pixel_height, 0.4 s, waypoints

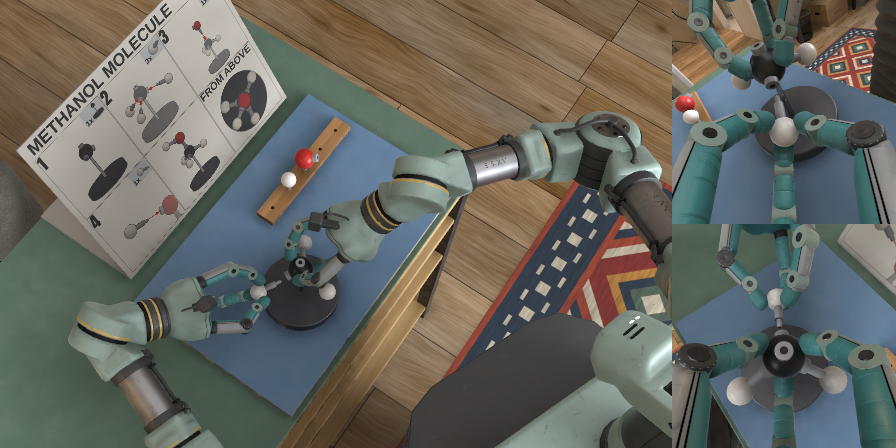R -10 1326 549, -67 71 -22, 7 36 93, 30, tips 0 -23 147, 19 11 146, -21 12 146. L -79 1354 519, 86 34 38, 45 -14 -88, 18, tips 0 18 146, 15 -8 146, -14 -8 146. Base. Camera 1444, 3 91 42, 100 -3 0

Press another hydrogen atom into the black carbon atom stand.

R302266119500500500485t500514494i485491492m517491492 L257291092499500500485t500488495i484509492m514510492 B500500500
